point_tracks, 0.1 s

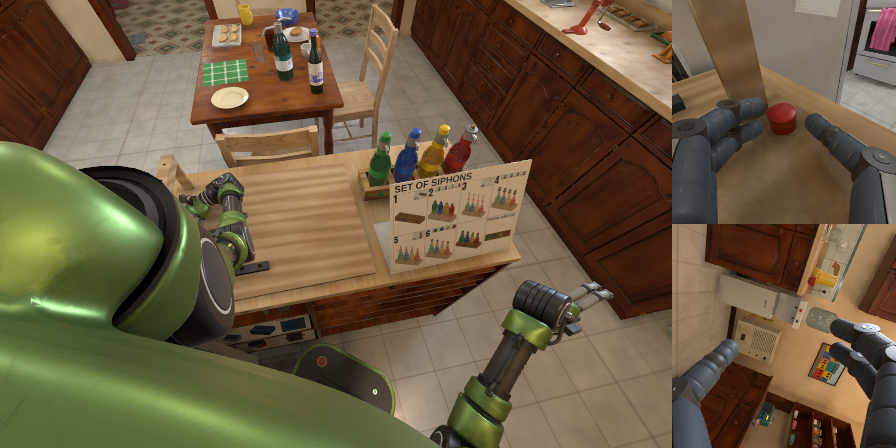R 607 198 626, 94 -8 33, 12 -82 -55, 80, tips 0 -49 145, 12 47 146, -12 48 146. L -521 45 860, -43 87 -26, -86 -30 41, 36, tips 0 27 145, 12 -26 146, -12 -26 147. Base. Camera 786, 0 -53 -85
0: (553.3, 314.7, 0.586)
1: (573.1, 317.7, 0.653)
2: (600.4, 290.8, 0.598)
3: (0.000, -0.049, 0.145)
4: (0.012, 0.047, 0.146)
5: (-0.012, 0.048, 0.146)
10: (198.3, 205.9, 0.891)
11: (172.8, 233.8, 0.871)
12: (183.1, 239.3, 0.848)
13: (0.000, 0.027, 0.145)
14: (0.012, -0.026, 0.146)
15: (-0.012, -0.026, 0.147)
base: (0.000, 0.000, 0.000)

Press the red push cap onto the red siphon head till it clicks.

0: (553.4, 314.8, 0.586)
1: (573.1, 317.8, 0.654)
2: (600.6, 290.8, 0.598)
3: (0.000, -0.050, 0.145)
4: (0.012, 0.048, 0.146)
5: (-0.012, 0.049, 0.146)
10: (197.1, 207.8, 0.890)
11: (171.4, 235.9, 0.869)
12: (181.8, 241.4, 0.846)
13: (0.000, 0.028, 0.145)
